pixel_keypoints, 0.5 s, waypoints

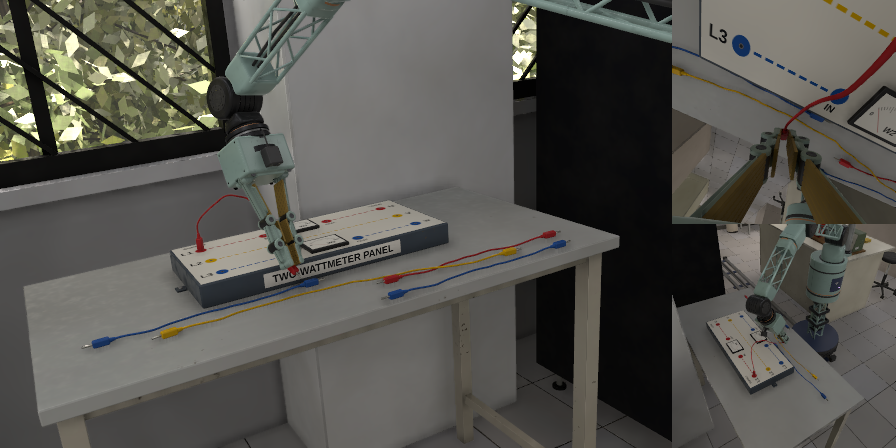R -91 61 1291, 33 93 -15, 73 -15 67, 11. Camera 521, -9 -95 -30

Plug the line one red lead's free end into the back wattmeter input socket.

R440402537439490566444488562
